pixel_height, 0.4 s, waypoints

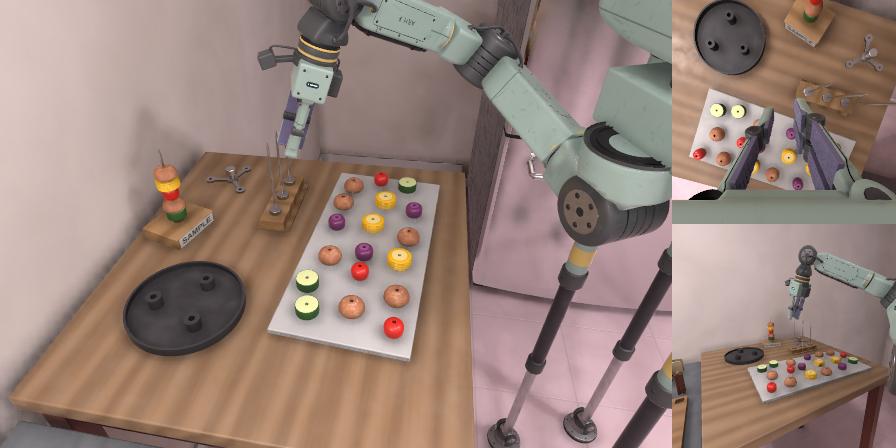R -82 391 722, -32 95 -3, -9 0 100, 26. Base. Camera 613, -1 62 78, 100 2 0

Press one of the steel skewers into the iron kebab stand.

R265122225501530507500 B500500500
